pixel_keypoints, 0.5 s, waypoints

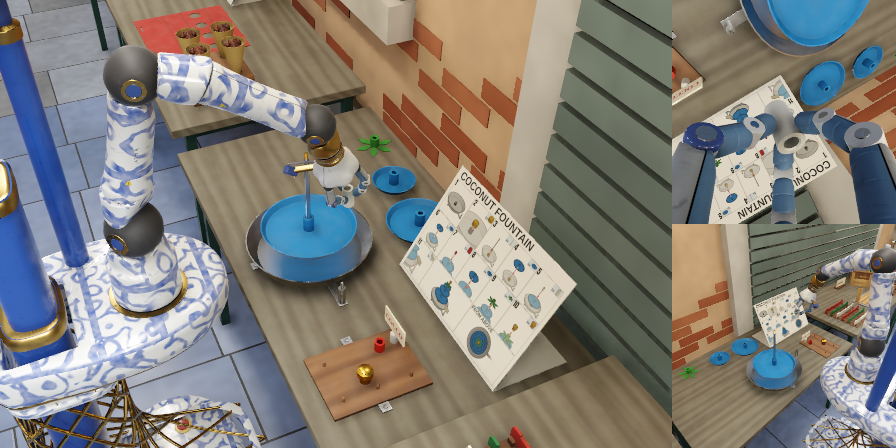R 24 -66 1553, 24 44 86, 46 -83 30, 18, tips 0 -16 146, 16 9 146, -15 8 146. Base. Camera 2046, 0 -75 -66

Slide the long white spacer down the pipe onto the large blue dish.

R485330531490384532492370531t500510495i483494491m517494491 B500500500
